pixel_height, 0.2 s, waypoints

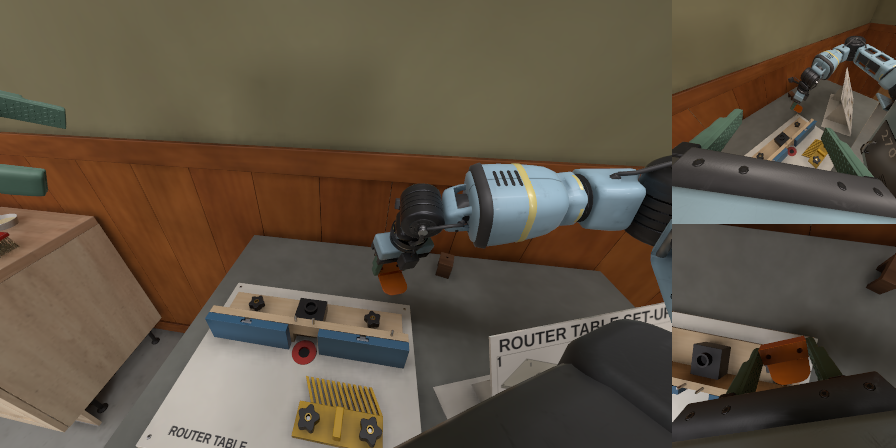R 127 421 422, -8 95 31, 97 1 23, 59. L -262 67 219, 74 40 53, 49 21 -84, 110. Base. Camera 593, 0 57 82, 100 0 0

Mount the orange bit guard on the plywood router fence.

R368274173496510507489 L036141526 B500500500
